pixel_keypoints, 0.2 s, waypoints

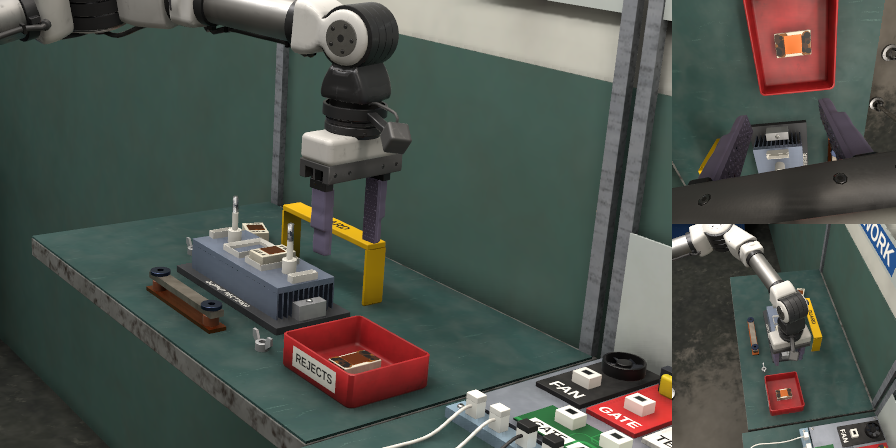R 13 14 1243, -5 95 30, -73 17 -66, 65. Camera 1310, 5 -95 -30

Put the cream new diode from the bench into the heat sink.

R502344543518484543472506539
